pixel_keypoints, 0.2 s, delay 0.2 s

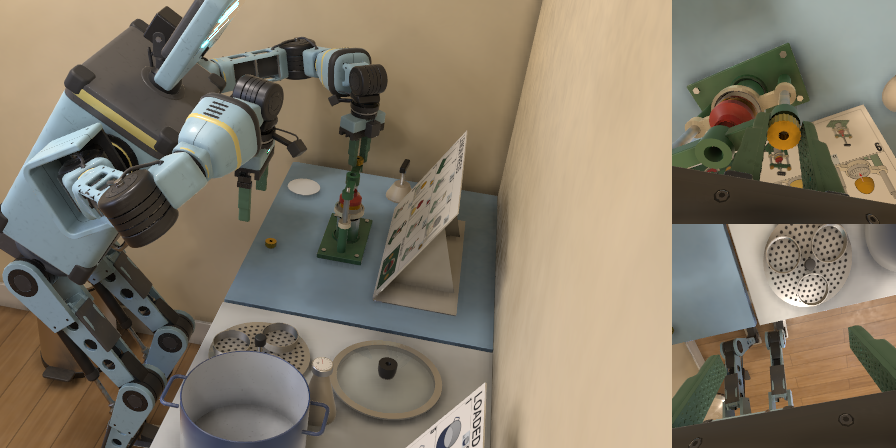R -157 -48 1568, -9 84 53, -18 51 -84, 110. L 54 -161 2034, -10 84 53, 71 -31 63, 27. Base. Camera 1132, 9 -84 -53

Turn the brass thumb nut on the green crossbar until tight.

R420377500 L527335500525395505516408495 B500500500
